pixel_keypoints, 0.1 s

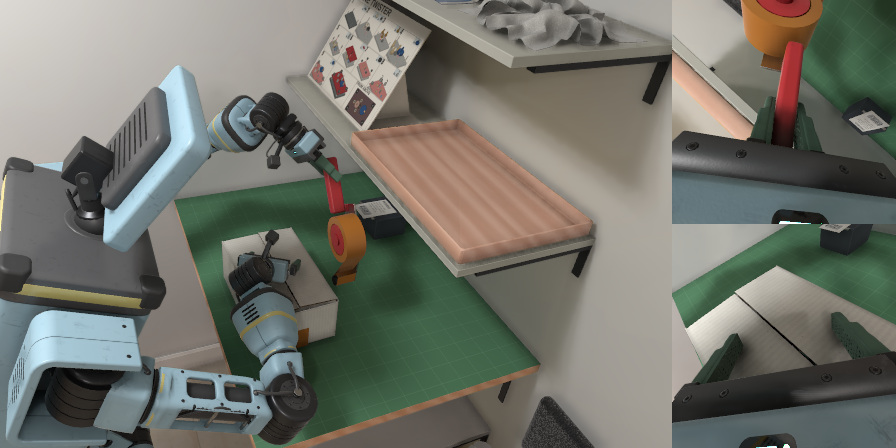R -155 91 1414, 14 -12 98, 98 15 -12, 110. L -5 -112 1325, 69 66 31, -38 -3 92, 22. Base. Camera 1861, 7 -81 -58

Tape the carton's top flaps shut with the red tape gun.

R425569504413550504463562504 L466388464500443459504442473 B500500500
